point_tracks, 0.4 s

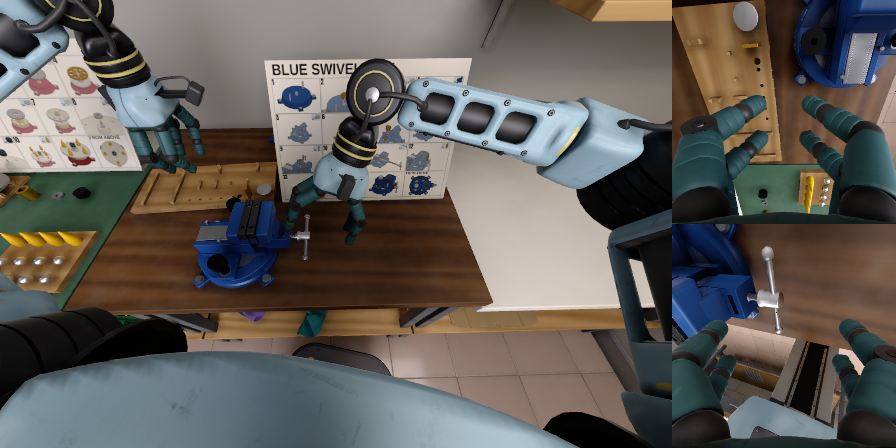R -27 1 403, -35 73 58, 93 23 27, 96, tips 19 -56 131, 19 56 131, -19 55 131, -19 -56 131. L -279 -122 413, 0 56 83, 1 83 -56, 30, tips 19 23 131, 19 -23 131, -19 -23 131, -19 23 131. Base. Camera 455, 0 -56 -83
0: (345.3, 164.9, 0.333)
1: (288.1, 216.1, 0.387)
2: (349.5, 231.0, 0.418)
3: (0.019, -0.056, 0.131)
4: (0.019, 0.056, 0.131)
5: (-0.019, 0.055, 0.131)
6: (-0.019, -0.056, 0.131)
10: (134.9, 87.7, 0.313)
11: (178.4, 165.8, 0.399)
12: (188.3, 147.9, 0.427)
13: (0.019, 0.023, 0.131)
14: (0.019, -0.023, 0.131)
15: (-0.019, -0.023, 0.131)
16: (-0.019, 0.023, 0.131)
base: (0.000, 0.000, 0.000)

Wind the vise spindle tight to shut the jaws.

0: (360.6, 163.5, 0.341)
1: (299.2, 204.7, 0.402)
2: (352.1, 242.2, 0.389)
5: (-0.019, 0.056, 0.131)
6: (-0.019, -0.057, 0.131)
10: (135.0, 87.6, 0.313)
11: (178.5, 165.7, 0.399)
12: (188.3, 147.9, 0.427)
